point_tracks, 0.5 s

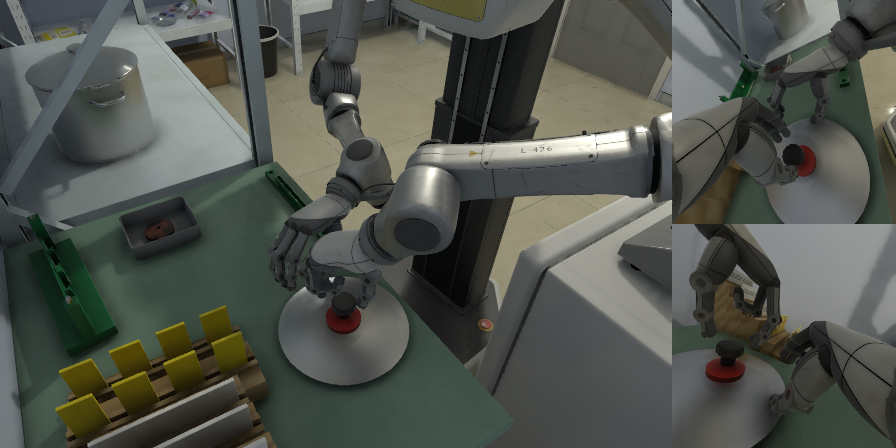R -46 91 786, -15 98 11, -73 -4 -68, 61, tips 12 13 134, 25 90 136, 6 89 135, -11 90 131. L 10 103 710, 3 75 66, 91 25 -33, 47, tips 13 -19 134, 26 -82 135, 7 -82 135, -11 -44 71. Base. Camera 1476, 0 -75 -66
0: (318.1, 206.9, 0.773)
1: (325.3, 277.0, 0.814)
2: (287.9, 279.1, 0.759)
3: (0.012, 0.013, 0.134)
4: (0.025, 0.090, 0.136)
5: (0.006, 0.089, 0.135)
6: (-0.011, 0.090, 0.131)
10: (340.1, 232.5, 0.631)
11: (362.4, 298.1, 0.699)
12: (321.7, 284.8, 0.721)
13: (0.013, -0.019, 0.134)
14: (0.026, -0.082, 0.135)
15: (0.007, -0.082, 0.135)
16: (-0.011, -0.044, 0.071)
base: (0.000, 0.000, 0.000)

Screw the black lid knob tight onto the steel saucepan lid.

0: (318.0, 208.9, 0.776)
1: (326.4, 278.6, 0.820)
2: (285.2, 280.8, 0.759)
3: (0.010, 0.004, 0.134)
10: (342.5, 232.6, 0.631)
11: (359.7, 281.6, 0.725)
12: (324.3, 302.3, 0.695)
